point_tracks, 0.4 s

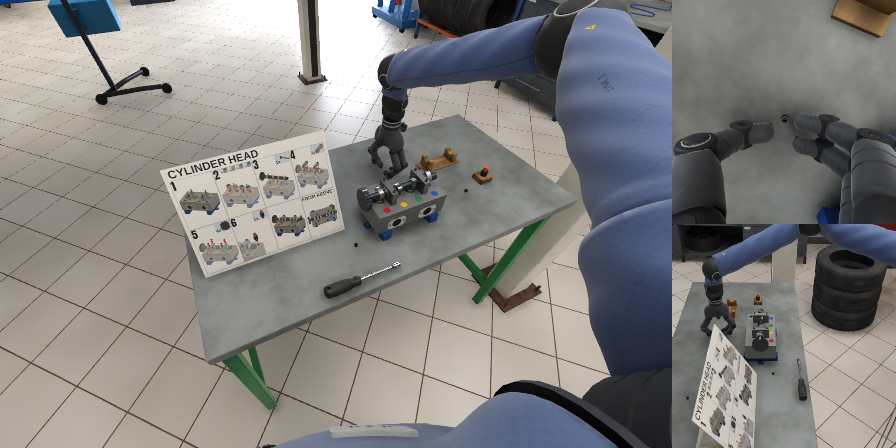R 177 -199 1093, 1 65 76, 64 58 -50, 22, tips 0 -23 158, 15 21 160, -15 22 160. Base. Head -12 49. Camera 1539, 0 -65 -76
0: (387.7, 140.4, 1.002)
1: (379.4, 165.9, 1.104)
2: (387.7, 171.5, 1.083)
3: (0.000, -0.023, 0.158)
4: (0.015, 0.021, 0.160)
5: (-0.015, 0.022, 0.160)
base: (0.000, 0.000, 0.000)
head: (-0.209, 0.855)

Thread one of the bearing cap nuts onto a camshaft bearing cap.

0: (386.9, 143.7, 1.015)
1: (380.1, 168.7, 1.116)
2: (385.5, 174.3, 1.095)
3: (0.000, -0.018, 0.157)
4: (0.015, 0.018, 0.159)
5: (-0.015, 0.018, 0.159)
